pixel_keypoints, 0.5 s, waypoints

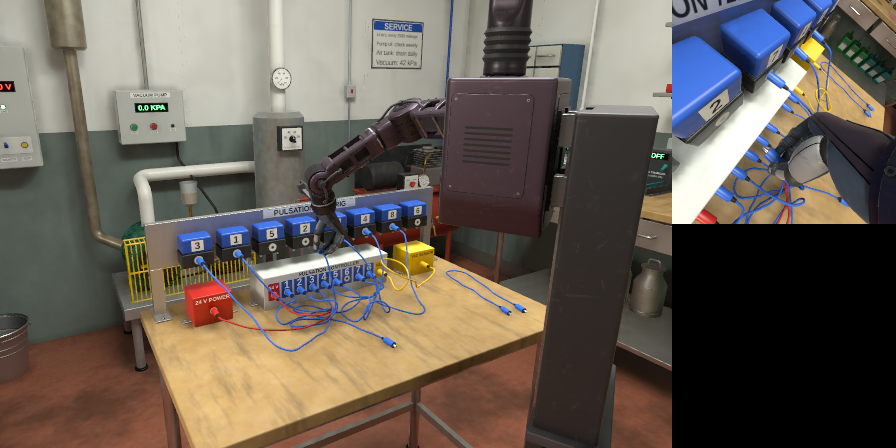R -39 67 1294, -39 91 17, 79 23 56, 8, tips 15 27 104, 17 49 106, 4 47 106, -10 42 102, -23 42 92. Base. Camera 1414, 0 -96 -28

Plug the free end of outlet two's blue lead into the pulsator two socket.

R493468535474526533480528531t500519493i499489496m500493497r500498499l500500500
